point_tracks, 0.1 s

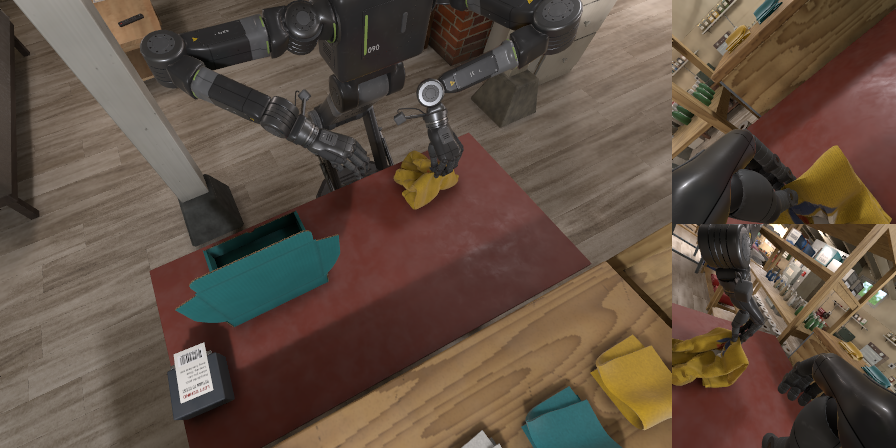R 39 -148 878, 34 51 79, 91 3 -42, 47, tips 16 16 124, 21 78 125, 4 78 126, -13 78 122, -28 80 109. L 294 -151 983, 9 55 83, -43 -73 54, 0, tips 15 -37 125, 21 -53 126, 4 -50 127, -12 -47 122, -27 -49 109. Base. Camera 932, -5 -48 -88
0: (334.0, 132.2, 0.783)
1: (338.3, 166.3, 0.892)
2: (362.2, 165.3, 0.864)
3: (0.016, 0.016, 0.124)
4: (0.021, 0.078, 0.125)
5: (0.004, 0.078, 0.126)
6: (-0.013, 0.078, 0.122)
7: (-0.028, 0.080, 0.109)
10: (443.3, 139.4, 0.883)
11: (434.2, 168.6, 0.988)
12: (438.3, 173.0, 0.977)
13: (0.015, -0.037, 0.125)
14: (0.021, -0.053, 0.126)
15: (0.004, -0.050, 0.127)
16: (-0.012, -0.047, 0.122)
17: (-0.027, -0.049, 0.109)
base: (0.000, 0.000, 0.000)

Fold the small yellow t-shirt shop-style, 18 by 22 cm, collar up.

0: (334.2, 132.2, 0.783)
1: (338.4, 166.3, 0.891)
2: (362.4, 165.3, 0.864)
3: (0.015, 0.016, 0.124)
6: (-0.013, 0.078, 0.121)
7: (-0.027, 0.080, 0.109)
10: (445.3, 149.5, 0.894)
11: (436.9, 178.0, 0.997)
12: (441.0, 182.4, 0.986)
13: (0.019, -0.076, 0.105)
14: (0.019, -0.029, 0.115)
15: (0.005, -0.037, 0.120)
